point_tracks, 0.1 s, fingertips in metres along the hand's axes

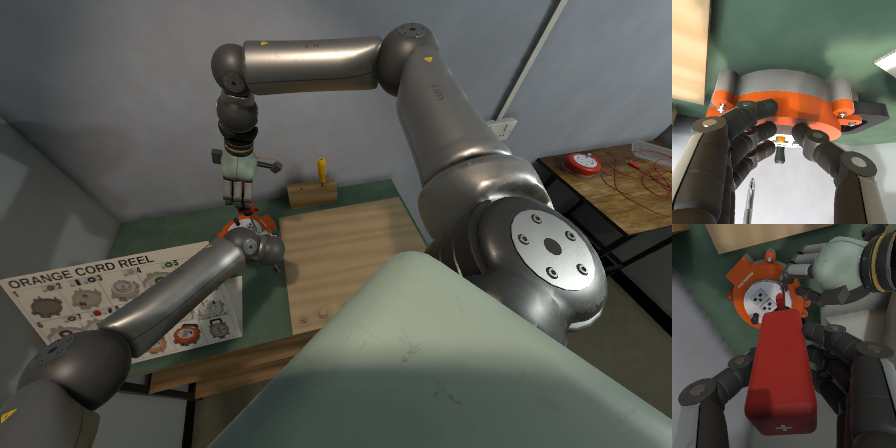R -253 -77 650, -27 60 75, 10 79 -60, 36, tips 0 -27 145, 23 25 145, 0 26 146, -23 18 146. L -262 71 792, -44 4 90, -77 51 -39, 14, tips 0 17 145, 23 -15 147, 0 -15 147, -23 -15 147. Base. Head -46 52. Camera 1539, 0 -62 -79
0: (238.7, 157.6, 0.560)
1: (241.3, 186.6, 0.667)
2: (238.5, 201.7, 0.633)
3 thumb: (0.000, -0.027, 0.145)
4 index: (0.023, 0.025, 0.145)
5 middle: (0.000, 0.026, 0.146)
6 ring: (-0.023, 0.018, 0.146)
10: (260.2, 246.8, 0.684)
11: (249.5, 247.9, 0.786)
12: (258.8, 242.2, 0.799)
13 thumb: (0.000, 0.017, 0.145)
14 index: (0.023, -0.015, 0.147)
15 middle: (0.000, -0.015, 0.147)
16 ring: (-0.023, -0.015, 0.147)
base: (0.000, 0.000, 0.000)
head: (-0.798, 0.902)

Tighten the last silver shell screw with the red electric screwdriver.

0: (253.4, 157.8, 0.585)
1: (254.7, 186.5, 0.690)
2: (251.1, 197.0, 0.665)
3 thumb: (0.000, 0.005, 0.131)
4 index: (0.023, 0.003, 0.138)
5 middle: (0.000, 0.006, 0.140)
6 ring: (-0.023, 0.011, 0.143)
10: (260.2, 248.7, 0.692)
11: (249.6, 250.2, 0.793)
12: (260.0, 243.8, 0.808)
13 thumb: (0.000, 0.021, 0.147)
